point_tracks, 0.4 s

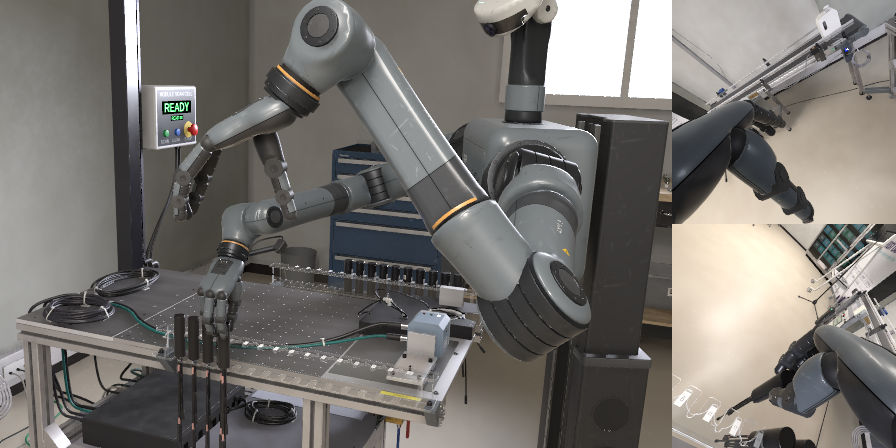R -220 204 1352, -4 98 21, -36 18 -91, 18, tips 17 28 124, 25 63 125, 6 62 125, -14 43 56. L -113 -19 801, -3 98 21, 100 4 -3, 96, tips 17 13 122, 29 -106 123, 6 -107 125, -18 -107 121. Base. Camera 570, 3 -98 -21
0: (223.6, 267.8, 1.327)
1: (228.2, 323.7, 1.369)
2: (218.4, 329.7, 1.334)
3: (0.017, 0.028, 0.124)
4: (0.025, 0.063, 0.125)
5: (0.006, 0.062, 0.125)
6: (-0.014, 0.043, 0.056)
10: (238.2, 102.6, 0.775)
11: (287.7, 208.8, 0.799)
12: (188.6, 205.1, 0.802)
13: (0.017, 0.013, 0.122)
14: (0.029, -0.106, 0.123)
15: (0.006, -0.107, 0.125)
16: (-0.018, -0.107, 0.121)
base: (0.000, 0.000, 0.000)

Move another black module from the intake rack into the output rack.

0: (222.2, 223.8, 1.305)
1: (225.5, 283.4, 1.338)
2: (218.1, 286.0, 1.318)
3: (0.019, 0.049, 0.117)
4: (0.024, 0.052, 0.121)
5: (0.006, 0.052, 0.121)
6: (-0.013, 0.043, 0.056)
10: (238.3, 102.5, 0.775)
11: (288.0, 208.7, 0.799)
12: (188.9, 205.1, 0.802)
